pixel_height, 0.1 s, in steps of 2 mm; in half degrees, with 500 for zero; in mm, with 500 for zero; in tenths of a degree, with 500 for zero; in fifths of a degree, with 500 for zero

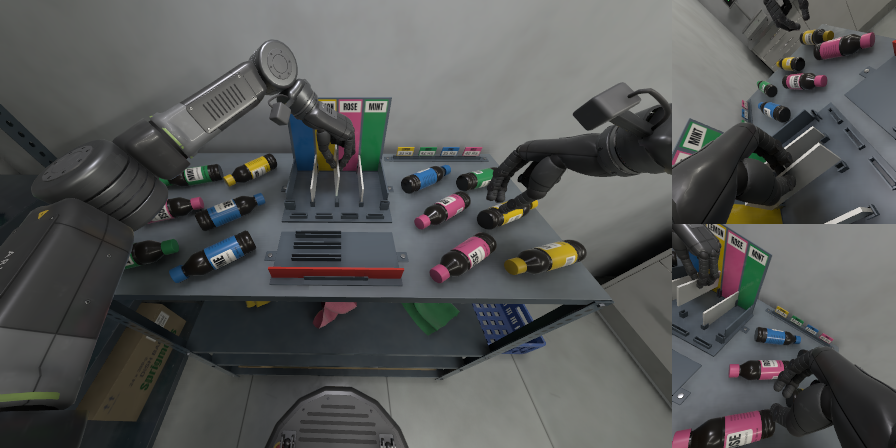R 279 254 282, -17 98 1, 2 0 100, 14, tips 15 33 124, 23 61 125, 7 61 125, -10 40 66, -21 39 60. L 1 298 466, 4 99 11, -100 4 -3, 0, tips 15 -39 124, 24 -54 125, 6 -54 126, -10 -43 56, -22 -42 51. Base. Head 2 40. Camera 1290, 0 74 67, 100 0 0

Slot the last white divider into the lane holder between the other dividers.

R501200518500500500501t500500500i500500500m500500500r500500500l500500500 L336163495501502495500t501490496i499504498m500506498r500500500l500500500
